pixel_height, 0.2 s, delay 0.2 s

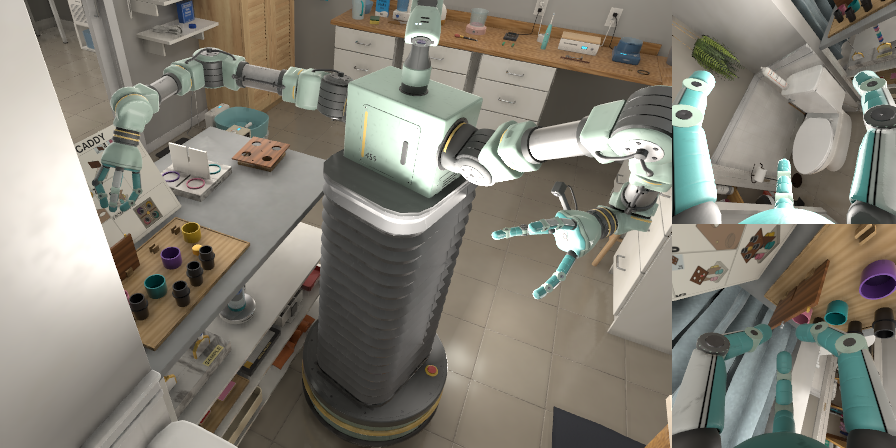R -504 698 907, -18 82 -54, 97 5 -25, 30, tips 0 -23 146, 20 11 146, -19 11 147. L 382 577 652, -93 21 -31, -25 29 93, 142, tips 0 82 147, 71 -41 147, -71 -41 147. Base. Camera 897, 3 63 78, 100 -5 0

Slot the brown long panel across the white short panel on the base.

R115238137493518497501t500500500i500500500m500500500 L523251320500500500500 B500500500
